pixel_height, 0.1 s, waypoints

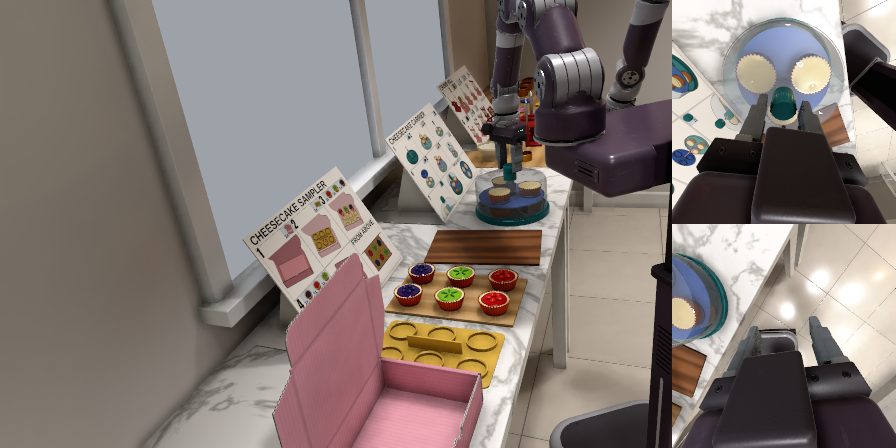R 663 530 1477, -10 94 32, 95 0 30, 69. L 402 544 1486, 1 100 -1, 48 -1 -88, 46. Base. Camera 686, -7 39 92, 98 17 0

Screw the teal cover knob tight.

R604145156500500500500 L509165142499431501500 B500500500
